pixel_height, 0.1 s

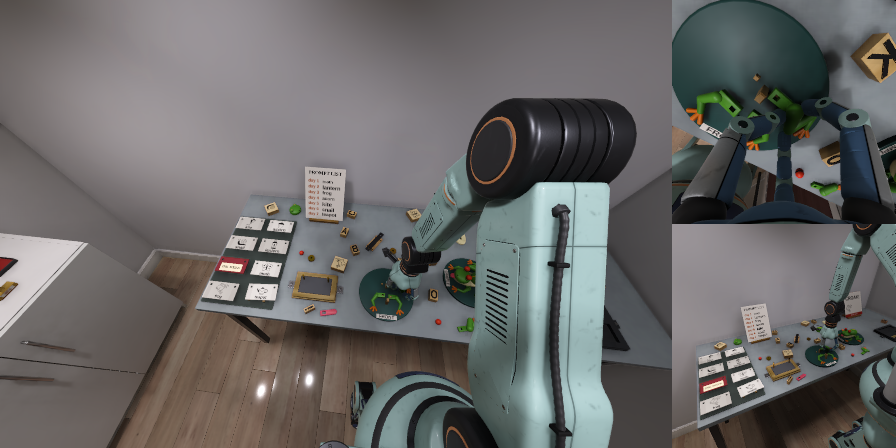R 211 733 291, 0 100 1, 99 -1 11, 27, tips 0 -5 146, 26 15 146, -25 15 146. Base. Camera 766, 0 79 61, 100 0 0

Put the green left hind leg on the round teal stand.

R397287029500500500485t501507497i488494496m510494496
